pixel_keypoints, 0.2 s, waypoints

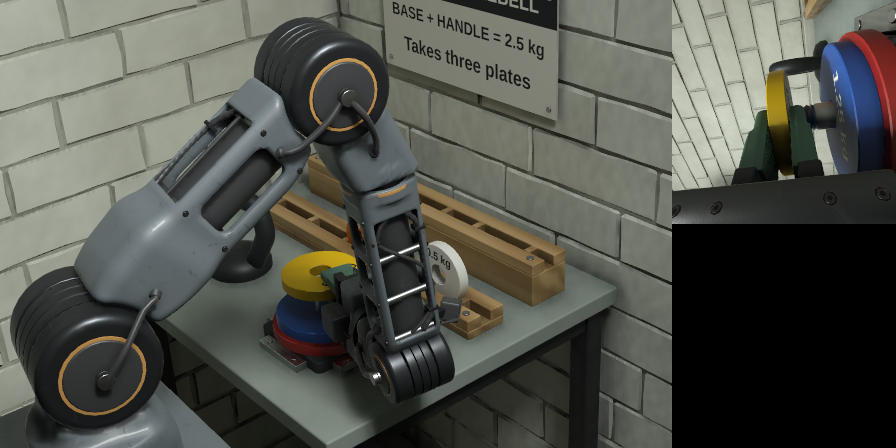R 5 71 1331, -40 -39 83, 9 88 46, 14. Base. Camera 759, -8 -89 -46

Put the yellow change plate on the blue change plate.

R547663500503580502504602497 B500500500
